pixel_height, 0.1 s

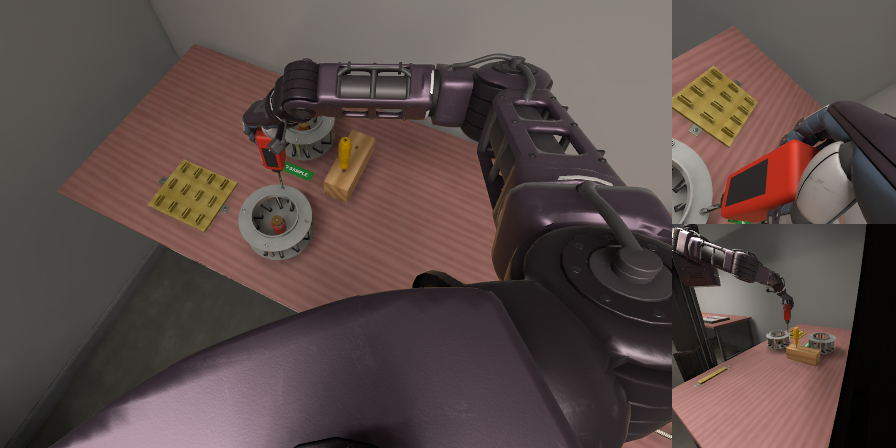R -138 507 390, -2 100 3, -87 -3 49, 35, tips 0 13 103, 18 58 105, 5 64 105, -10 65 102, -23 59 92. Base. Head -20 67. Camera 787, 0 92 39, 100 0 0

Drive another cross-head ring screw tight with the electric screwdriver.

R266141281500502500485t522538487i499487496m498490498r500493498l500500500 B500500500
